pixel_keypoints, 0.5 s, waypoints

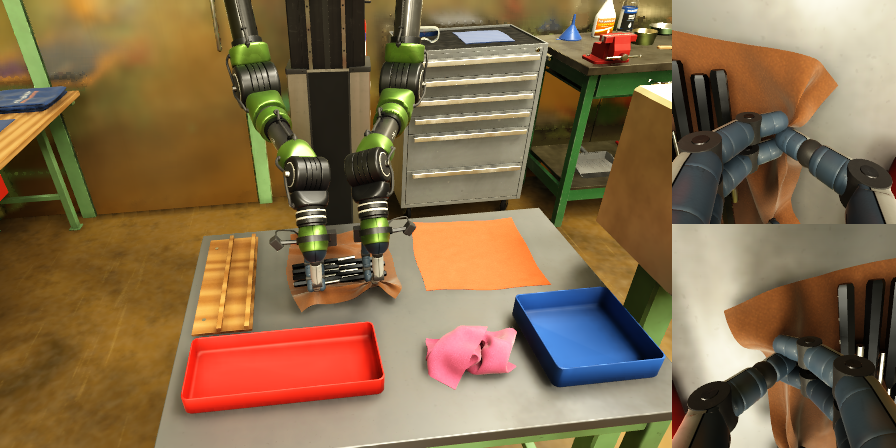R -41 129 1038, 3 84 54, -12 -54 83, 0, tips 0 0 143, 12 1 146, -12 1 146. L 81 114 1048, 4 84 54, 13 53 -84, 0, tips 0 2 141, 12 -6 144, -12 -7 145. Base. Camera 1560, -4 -84 -54

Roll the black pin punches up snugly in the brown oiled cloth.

R474493509478570506477559511t500521486i500481490m500481490 L535484510536559510534551510t500485492i500514493m500515493 B500500500
